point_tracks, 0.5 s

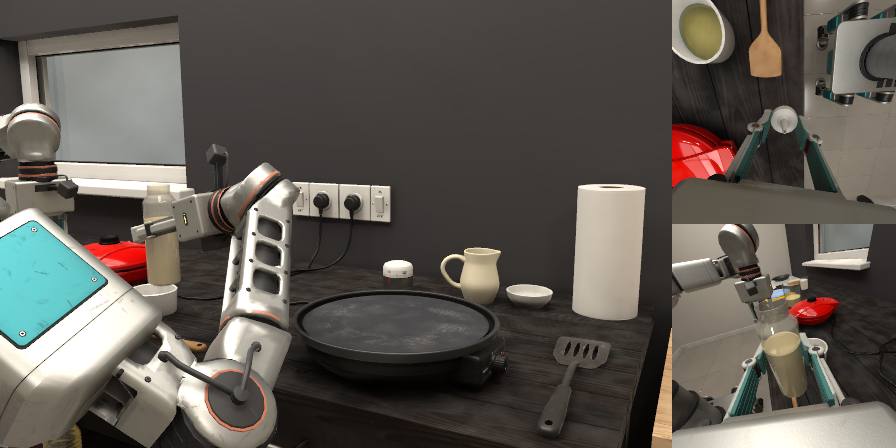R -289 11 1019, -73 16 66, 65 -14 75, 49. L -524 97 1144, 1 99 16, -72 12 -68, 41. Camera 355, -1 -99 -16
0: (200.4, 217.1, 0.940)
1: (137.7, 232.9, 0.993)
2: (174.2, 226.8, 1.044)
10: (40.6, 211.2, 1.124)
11: (28.7, 279.7, 1.123)
12: (63.2, 273.7, 1.164)

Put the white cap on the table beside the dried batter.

0: (201.2, 216.6, 0.939)
1: (141.1, 231.9, 0.996)
2: (172.3, 226.7, 1.040)
10: (42.8, 244.2, 1.133)
11: (42.5, 309.7, 1.146)
12: (54.5, 307.4, 1.160)
